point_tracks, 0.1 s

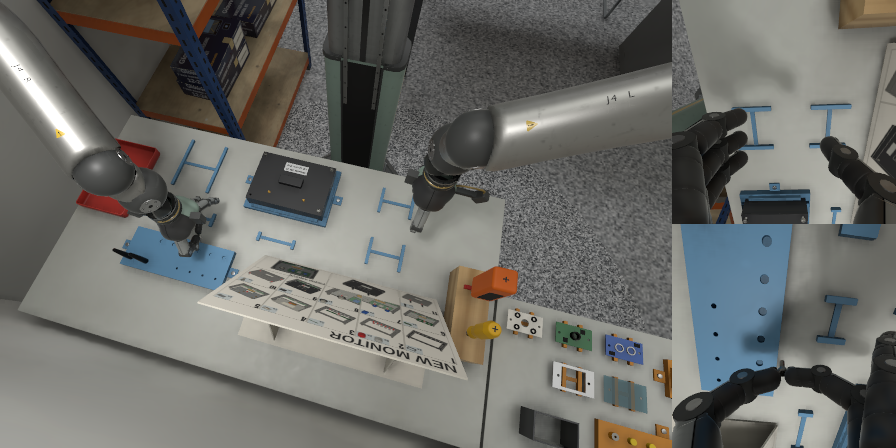R -320 26 771, 2 35 94, 7 -93 35, 3, tips 0 -12 129, 23 90 139, 0 8 131, -23 89 139. L 183 -32 711, 2 34 94, -37 88 -31, 69, tips 0 44 145, 23 -43 147, 0 -43 147, -23 -43 147. Base. Camera 789, -2 -35 -94
0: (173.2, 214.9, 0.659)
1: (196.8, 238.8, 0.767)
2: (198.9, 229.6, 0.775)
3: (0.000, -0.012, 0.129)
4: (0.023, 0.090, 0.139)
5: (0.000, 0.008, 0.131)
6: (-0.023, 0.089, 0.139)
10: (434.4, 182.7, 0.598)
11: (413.9, 226.3, 0.697)
12: (425.8, 190.6, 0.725)
13: (0.000, 0.044, 0.145)
14: (0.023, -0.043, 0.147)
15: (0.000, -0.043, 0.147)
16: (-0.023, -0.043, 0.147)
base: (0.000, 0.000, 0.000)

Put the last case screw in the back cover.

0: (190.0, 198.9, 0.664)
1: (211.8, 223.9, 0.773)
2: (212.6, 215.9, 0.780)
3: (0.000, -0.009, 0.127)
4: (0.023, 0.095, 0.135)
5: (0.000, 0.004, 0.129)
6: (-0.023, 0.090, 0.139)
10: (434.3, 182.9, 0.598)
11: (413.9, 226.6, 0.697)
12: (425.8, 190.8, 0.725)
